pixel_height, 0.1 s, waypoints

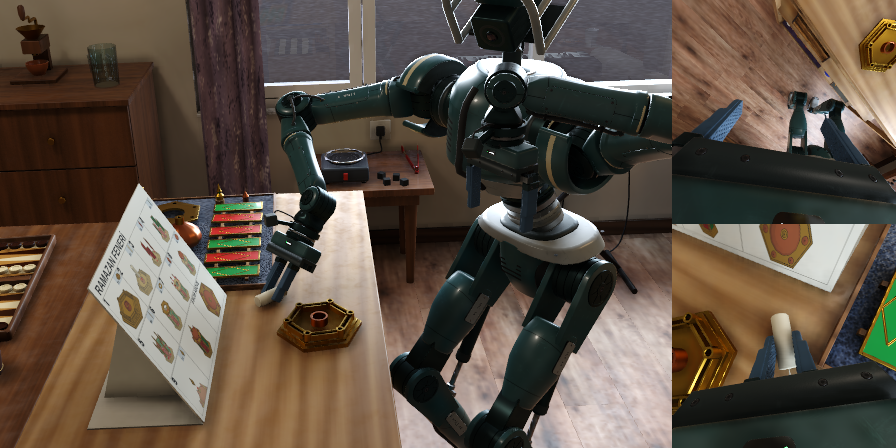R -158 863 1525, -47 77 -43, -67 0 74, 24. L 246 565 1245, 0 100 0, -56 0 83, 110. Base. Camera 880, -1 42 91, 100 3 0

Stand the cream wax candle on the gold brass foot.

R271279047494506495476 L498211315 B500501500
